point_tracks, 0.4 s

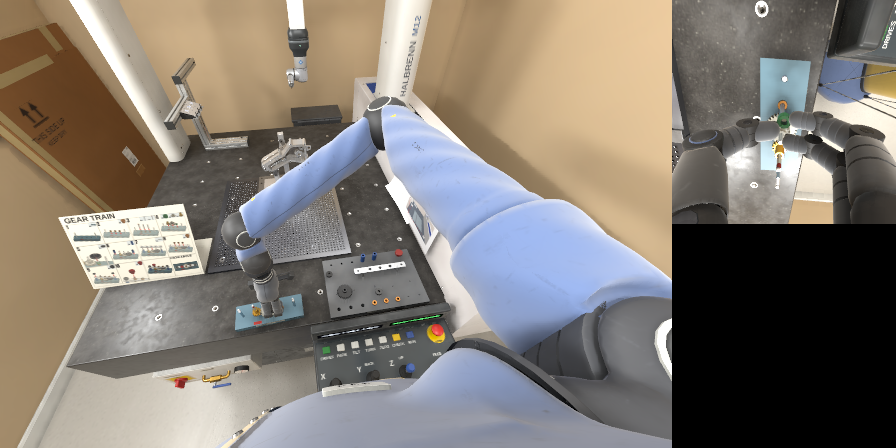R -208 264 808, 0 66 75, 22 74 -64, 6, tips 0 -17 159, 15 15 161, -15 9 159. Base. Camera 872, 0 -66 -75
0: (266.6, 284.0, 0.718)
1: (273.9, 296.6, 0.817)
2: (274.4, 303.8, 0.800)
3: (0.000, -0.017, 0.159)
4: (0.015, 0.015, 0.161)
5: (-0.015, 0.009, 0.159)
base: (0.000, 0.000, 0.000)

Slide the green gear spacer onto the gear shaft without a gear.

0: (266.9, 286.1, 0.717)
1: (274.2, 297.2, 0.818)
2: (274.6, 302.8, 0.806)
3: (0.000, -0.013, 0.158)
4: (0.015, 0.010, 0.159)
